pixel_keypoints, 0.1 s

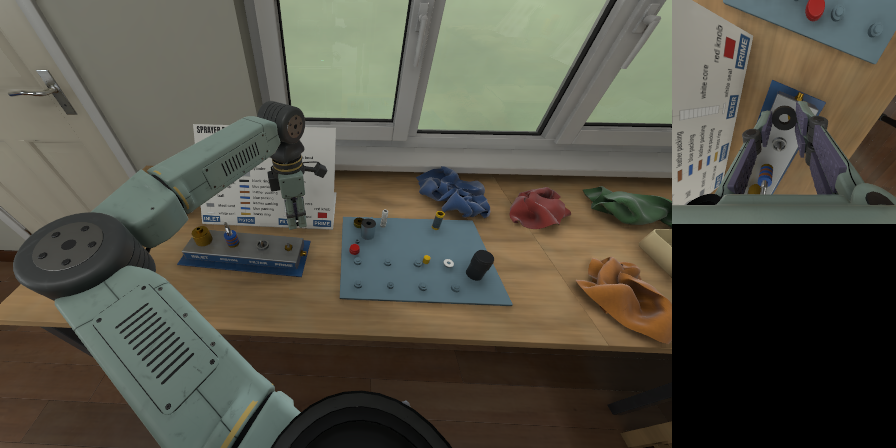R -103 -18 679, 1 72 69, 27 66 -70, 29. Base. Camera 1320, 0 -72 -69

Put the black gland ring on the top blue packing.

R428423485437477482438491492
